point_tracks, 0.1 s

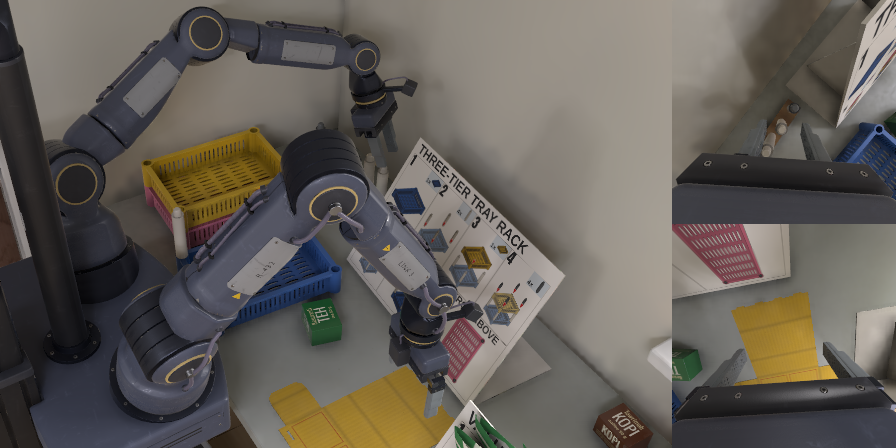R 126 260 1413, -4 75 66, 42 62 -67, 110. L 103 -144 1763, 27 81 53, -42 59 -69, 49. Base. Camera 1238, 4 -74 -67
0: (419.5, 333.1, 1.334)
1: (393.4, 353.0, 1.457)
2: (431.4, 411.6, 1.370)
10: (370.8, 101.1, 1.700)
11: (379.0, 161.8, 1.739)
12: (391.9, 143.8, 1.786)
base: (0.000, 0.000, 0.000)

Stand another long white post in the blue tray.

0: (419.7, 333.1, 1.334)
1: (393.5, 353.0, 1.457)
2: (431.5, 411.6, 1.370)
10: (371.0, 105.7, 1.708)
11: (379.1, 166.0, 1.748)
12: (391.9, 148.0, 1.795)
